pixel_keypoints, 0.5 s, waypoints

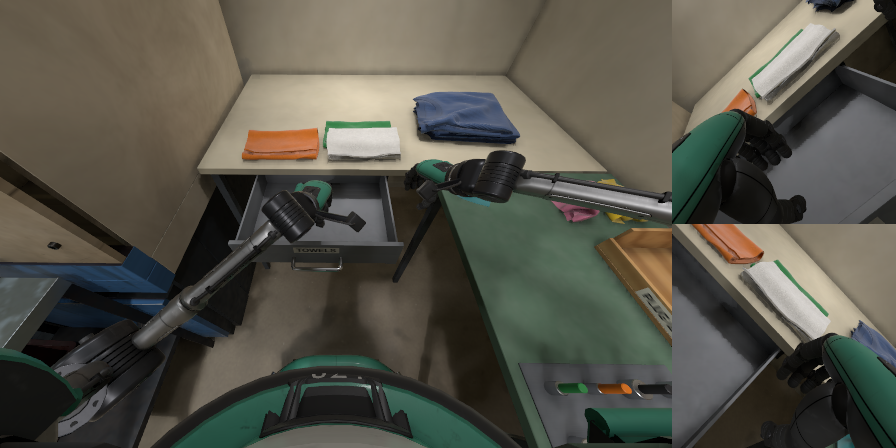R 198 -71 561, -4 45 89, -27 -87 42, 45, tips 15 17 125, 21 77 125, 4 77 125, -13 77 122, -27 79 109. L -30 -28 557, 5 39 92, -18 91 -38, 41, tips 14 -19 124, 21 -75 125, 4 -75 125, -13 -76 121, -28 -78 109. Base. Head 0 49. Camera 1334, 0 -60 -80

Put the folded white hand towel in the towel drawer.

R591385591576449580567416577t500498500i500502500m500502500r500502500l500502500 L489388602490450580497419583t501505500i500496500m500497500r500497500l500496500 B500500500
